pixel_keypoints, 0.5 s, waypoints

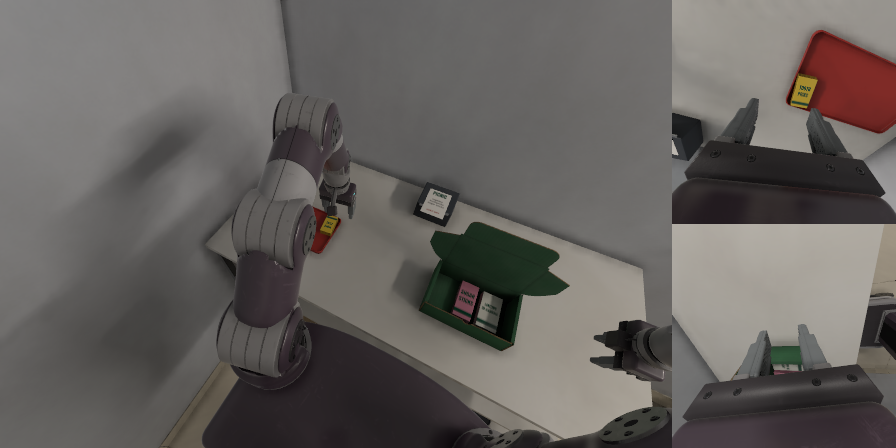R 578 276 635, 10 42 90, -46 82 -33, 40. L 10 -43 906, 5 50 87, -94 -26 21, 68. Base. Head 29 54. Camera 848, 0 -58 -81

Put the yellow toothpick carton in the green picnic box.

R811685500 L487444571478472562503481566 B500500500 E500500
